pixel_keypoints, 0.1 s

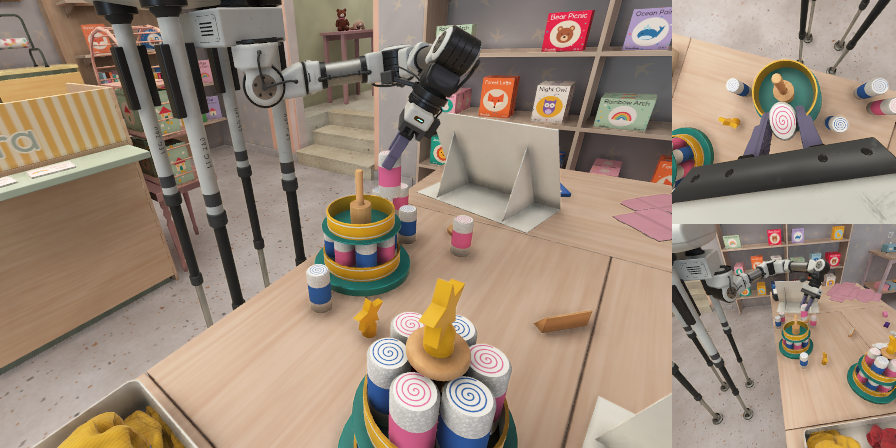R 110 -132 725, -44 74 51, 18 -49 86, 33. Base. Camera 1274, -6 -87 -49

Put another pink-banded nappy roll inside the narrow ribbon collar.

R578323495543408505548396497 B500500500
